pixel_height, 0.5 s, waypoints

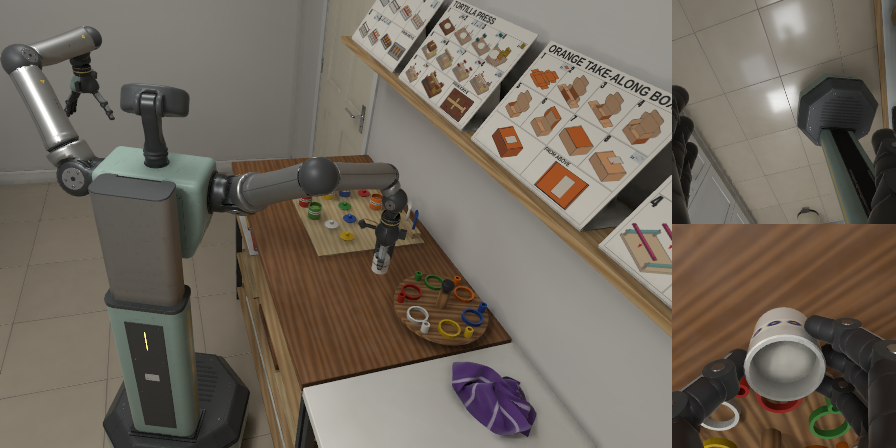R 265 967 1185, 1 100 2, 24 -2 97, 48, tips 0 -33 144, 23 23 146, 0 33 146, -23 24 146. L -819 785 1653, 0 100 0, 100 0 -6, 126, tips 0 76 145, 23 -74 147, 0 -74 147, -23 -74 147. Base. Camera 1104, 7 58 81, 99 -12 0

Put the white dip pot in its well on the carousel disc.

R414286131499507499485t500516496i500491497m500491498r500492498 L090112319500500500500 B500500500
